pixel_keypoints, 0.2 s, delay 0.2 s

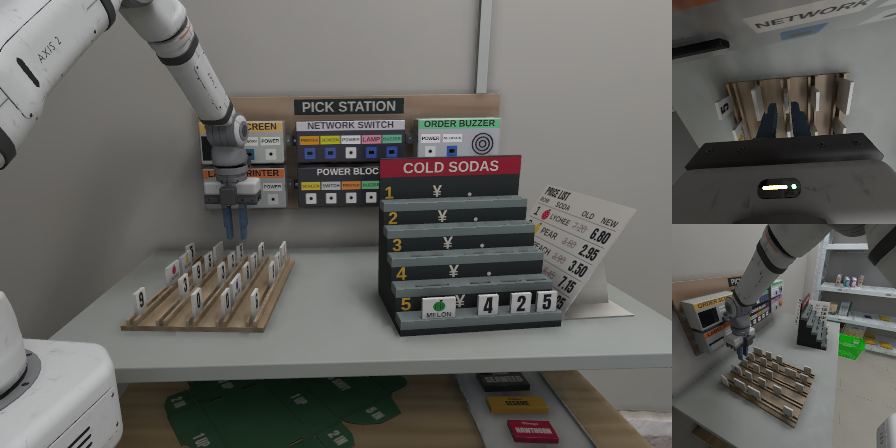R -218 20 989, 1 94 33, 100 1 -6, 19. Camera 337, -1 -97 -24

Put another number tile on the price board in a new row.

R397443503394521504411521504
